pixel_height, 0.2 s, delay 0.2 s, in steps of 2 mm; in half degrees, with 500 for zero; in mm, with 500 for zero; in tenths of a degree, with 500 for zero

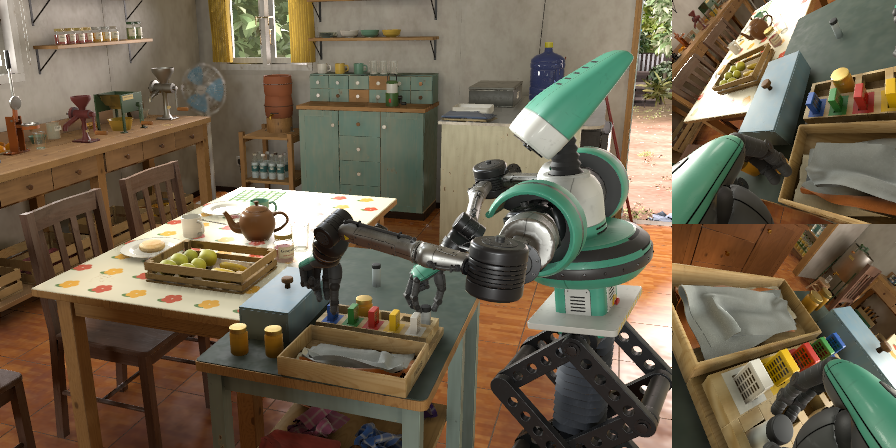R 205 705 1594, -3 100 0, -99 -3 -16, 25, tips 15 26 124, 24 65 125, 6 66 125, -10 43 56, -22 42 51. L -30 591 1376, 1 100 0, 32 0 -95, 57, tips 15 -11 124, 24 -83 125, 6 -83 125, -10 -40 66, -22 -39 59. Base. Camera 1594, -1 29 96, 100 2 0

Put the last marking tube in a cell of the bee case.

R425306444500500500505t500499500i500503500m500503500r500499504l501498506 L327300501500500500501t500499500i500500500m500500500r500500500l501500499 B500500500
